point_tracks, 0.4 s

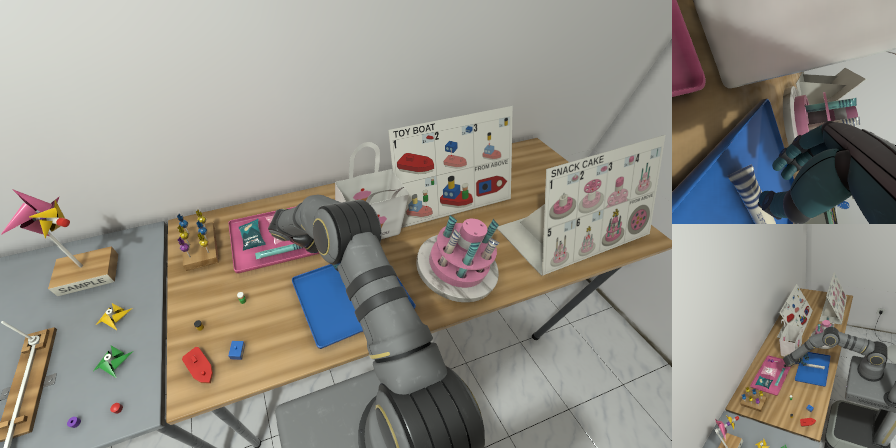R 33 118 871, 34 86 37, 91 -41 12, 23, tips 13 21 104, 18 57 105, 4 58 105. Base. Camera 773, 0 -66 -75
0: (332.1, 228.5, 0.827)
1: (340.1, 270.3, 0.869)
2: (354.6, 263.5, 0.874)
3: (0.013, 0.021, 0.104)
4: (0.018, 0.057, 0.105)
5: (0.004, 0.058, 0.105)
base: (0.000, 0.000, 0.000)

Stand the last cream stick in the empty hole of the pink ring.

0: (331.1, 236.7, 0.841)
1: (339.0, 277.6, 0.882)
2: (353.1, 270.9, 0.888)
5: (0.004, 0.057, 0.105)
